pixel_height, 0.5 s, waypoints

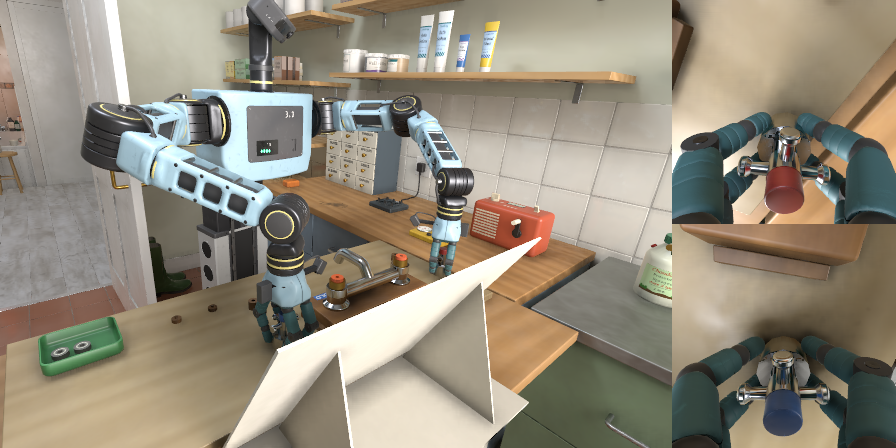R -70 410 546, 0 100 0, 74 0 -67, 30, tips 18 -24 131, 19 22 131, -19 22 131, -19 -22 131. L 286 410 853, 0 100 0, 34 0 94, 20, tips 18 19 130, 19 -18 131, -19 -18 130, -19 18 130. Base. Camera 446, 2 34 94, 100 -5 0

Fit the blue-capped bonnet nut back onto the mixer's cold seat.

R284336035500500500495t500504500i500499500m500498500r500500500 L440265037500500500485t499483493i503526488m503526487r503475488 B500500500
